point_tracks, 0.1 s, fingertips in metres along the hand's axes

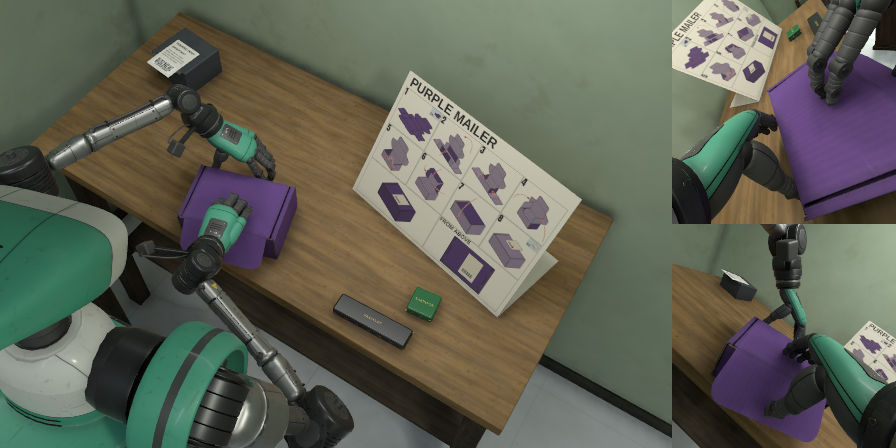R -227 8 1453, 3 15 99, 26 -96 13, 85, tips 13 -2 125, 21 96 125, 4 99 126, -13 97 122, -28 97 106. L -203 -103 1551, -2 54 84, -97 -21 12, 96, tips 16 12 123, 21 -106 124, 4 -106 125, -13 -107 122, -28 -103 103. Base. Camera 2103, 0 -54 -84
0: (210.1, 218.1, 1.335)
1: (214.5, 252.3, 1.446)
2: (229.4, 202.4, 1.460)
3 thumb: (0.013, -0.002, 0.125)
4 index: (0.021, 0.096, 0.125)
5 middle: (0.004, 0.099, 0.126)
6 ring: (-0.013, 0.097, 0.122)
7 little: (-0.028, 0.097, 0.106)
10: (234.7, 139.1, 1.450)
11: (214.6, 169.5, 1.557)
12: (266.3, 180.4, 1.544)
13 thumb: (0.016, 0.012, 0.123)
14 index: (0.021, -0.106, 0.124)
15 middle: (0.004, -0.106, 0.125)
16 ring: (-0.013, -0.107, 0.122)
17 little: (-0.028, -0.103, 0.103)
base: (0.000, 0.000, 0.000)

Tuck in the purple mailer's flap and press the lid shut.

0: (209.5, 221.8, 1.340)
1: (214.9, 254.0, 1.453)
2: (229.4, 203.8, 1.464)
3 thumb: (0.016, -0.002, 0.125)
4 index: (0.021, 0.095, 0.125)
5 middle: (0.004, 0.100, 0.125)
10: (234.7, 138.9, 1.450)
11: (214.6, 169.3, 1.558)
12: (266.3, 180.1, 1.544)
13 thumb: (0.015, 0.012, 0.123)
15 middle: (0.004, -0.106, 0.126)
17 little: (-0.028, -0.105, 0.103)
